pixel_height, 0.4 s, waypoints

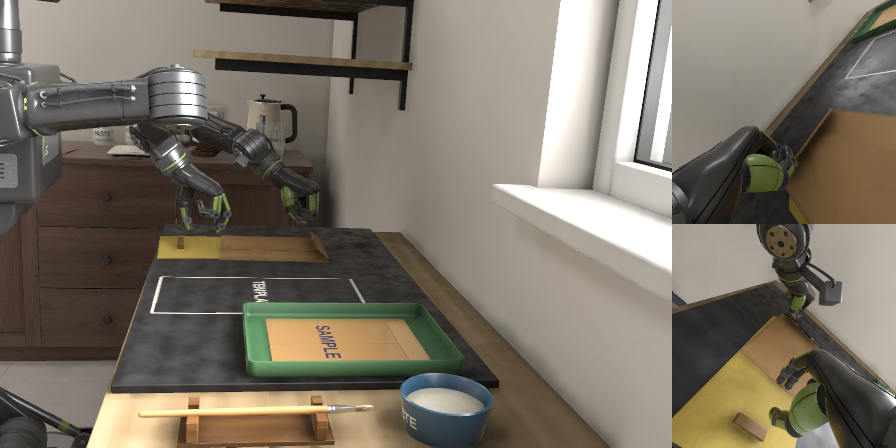R -256 352 1443, 1 100 0, 97 -1 25, 32, tips 15 23 124, 23 70 126, 6 70 125, -10 40 66, -21 39 60. L -45 364 1549, 23 97 -7, -93 24 29, 0, tips 35 -65 102, 20 -41 63, 5 -40 64, -10 -38 59, -22 -37 55. Base. Camera 413, 1 22 97, 100 -6 0

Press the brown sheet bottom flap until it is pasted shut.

R202225061500500500501t500500500i500500500m500500500r500500500l500500499 L304226048500500500500t500499500i500500500m500500500r500500500l501501500 B450526476
